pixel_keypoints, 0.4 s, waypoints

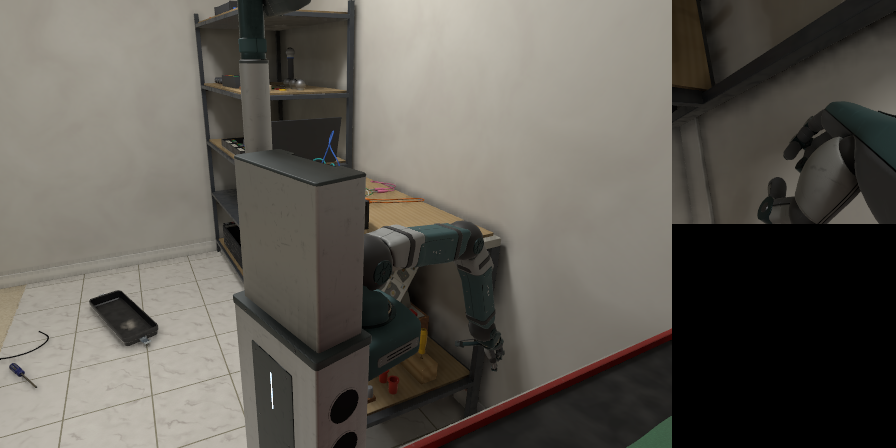R 528 462 1443, 27 93 23, 48 -34 81, 14, tips 17 27 106, 17 67 108, 6 43 74. Base. Camera 1339, 0 -94 -35

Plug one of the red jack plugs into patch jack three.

R650676510657727512658720507t500500500i499499500m500500499
